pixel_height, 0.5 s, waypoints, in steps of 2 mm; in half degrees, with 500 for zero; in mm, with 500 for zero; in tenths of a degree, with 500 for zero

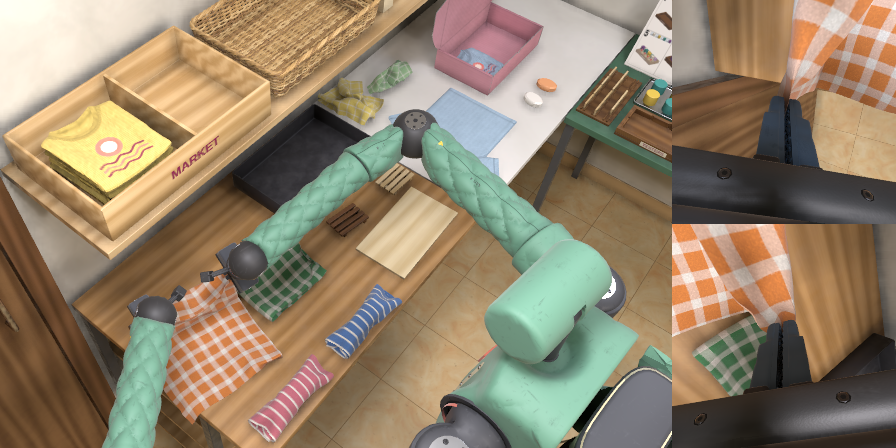R -215 1484 967, -32 86 39, -55 -50 67, 2. L -398 1482 819, -32 86 39, 54 50 -67, 2. Base. Camera 2474, 3 80 61, 100 -4 0

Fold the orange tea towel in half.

R239293473498500499499 L157345473499500499499 B500500500
